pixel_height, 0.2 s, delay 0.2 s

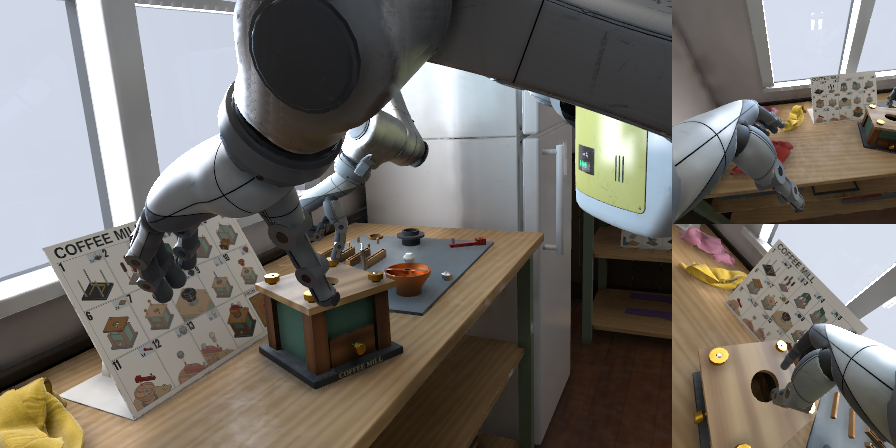R -50 286 1009, 0 100 1, -97 0 23, 20, tips 14 26 134, 17 76 135, 6 47 80, -11 43 71. L -75 131 426, 8 86 51, 94 10 -32, 104, tips 9 10 133, 25 -112 135, 6 -113 135, -11 -113 131. Base. Camera 473, -2 23 97, 100 8 0

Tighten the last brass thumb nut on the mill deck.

R328244182500482500499t500500500i499500500m500500500r500500500 L250272343 B500500500
